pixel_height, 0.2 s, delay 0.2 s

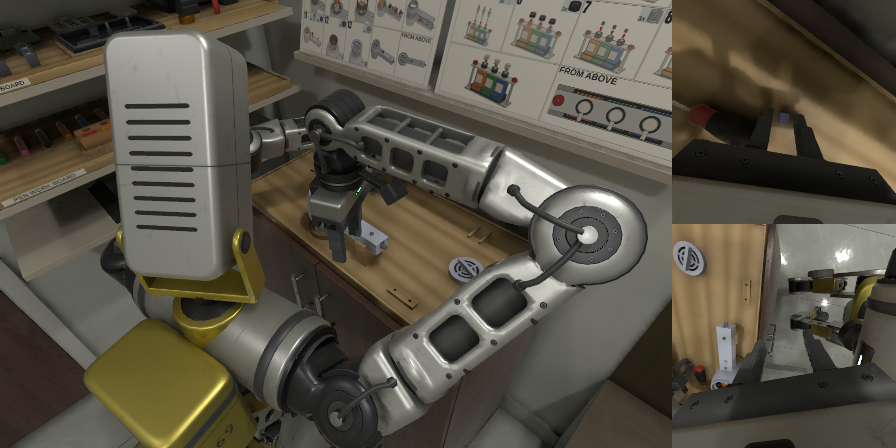R -20 432 438, 0 100 0, -42 0 -91, 52. L 39 647 870, 9 98 15, 86 0 -50, 29. Base. Camera 683, -6 67 74, 100 9 0

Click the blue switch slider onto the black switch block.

R346241251500500500500 L370185034500500500478 B500500500
